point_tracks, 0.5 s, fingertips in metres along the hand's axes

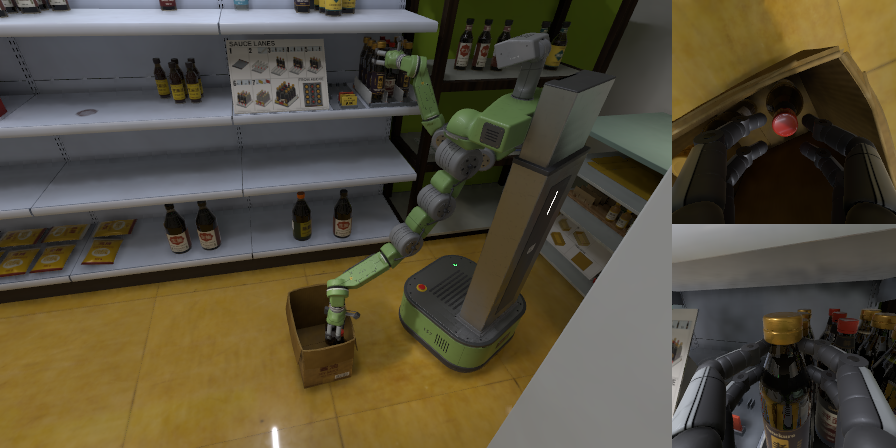R 199 -750 1600, -47 -53 70, 88 -26 40, 24, tips 19 -20 144, 18 20 145, -18 32 146, -18 -31 146. L 1 439 1479, -2 80 60, -24 58 -78, 39, tips 18 27 147, 18 -27 147, -18 -27 147, -18 27 147. Base. Camera 1489, 3 -80 -60
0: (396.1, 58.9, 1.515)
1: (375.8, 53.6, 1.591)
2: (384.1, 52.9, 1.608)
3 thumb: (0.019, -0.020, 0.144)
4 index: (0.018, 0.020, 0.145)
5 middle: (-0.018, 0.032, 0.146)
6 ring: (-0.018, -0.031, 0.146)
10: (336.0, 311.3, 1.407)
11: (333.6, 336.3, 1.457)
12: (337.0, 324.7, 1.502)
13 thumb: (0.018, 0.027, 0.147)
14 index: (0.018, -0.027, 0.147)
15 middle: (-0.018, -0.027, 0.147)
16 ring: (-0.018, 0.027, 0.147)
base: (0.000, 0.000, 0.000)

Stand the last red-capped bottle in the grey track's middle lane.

0: (394.9, 63.6, 1.534)
1: (376.2, 57.9, 1.612)
2: (381.7, 57.4, 1.624)
3 thumb: (0.019, 0.006, 0.132)
4 index: (0.017, -0.021, 0.122)
5 middle: (-0.019, -0.020, 0.118)
6 ring: (-0.019, 0.020, 0.117)
10: (336.0, 311.2, 1.406)
11: (333.4, 336.2, 1.456)
12: (336.9, 324.5, 1.502)
13 thumb: (0.018, 0.028, 0.147)
14 index: (0.018, -0.028, 0.147)
16 ring: (-0.018, 0.028, 0.147)
